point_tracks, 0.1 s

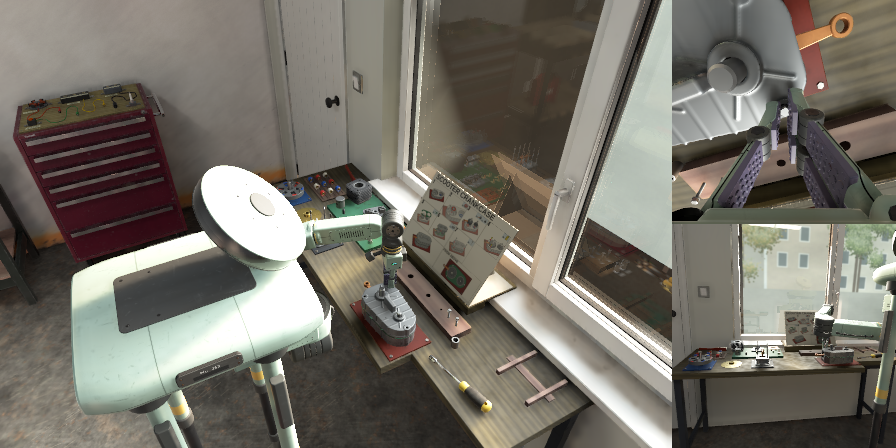R 184 196 1575, 4 80 60, -11 -60 79, 6. Base. Camera 1209, -4 -80 -60
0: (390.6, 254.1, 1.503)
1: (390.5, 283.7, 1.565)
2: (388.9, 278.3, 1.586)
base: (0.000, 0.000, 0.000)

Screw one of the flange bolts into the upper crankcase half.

0: (390.9, 254.5, 1.503)
1: (392.5, 285.4, 1.559)
2: (387.4, 277.3, 1.591)
